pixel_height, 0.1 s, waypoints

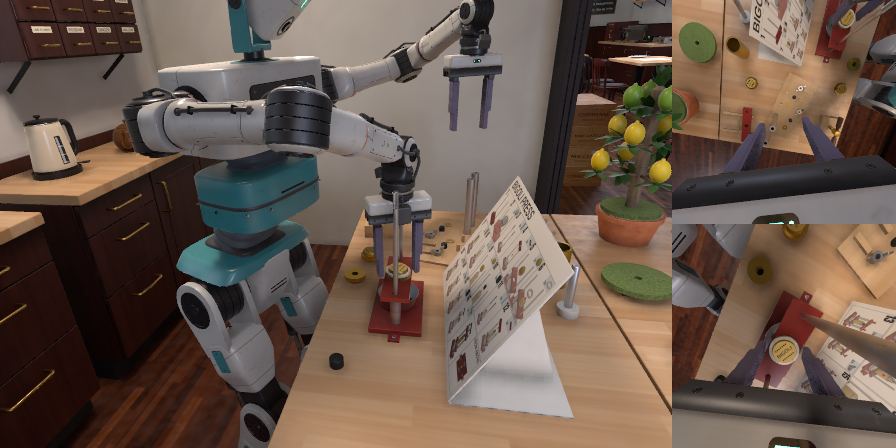R 108 467 798, 1 100 0, 99 -1 13, 68. L 323 222 1075, 0 100 0, -99 0 -12, 67. Base. Camera 571, -2 41 91, 100 6 0

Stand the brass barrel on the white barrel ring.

R397265109501500501500 L469125347500501500500 B500500500
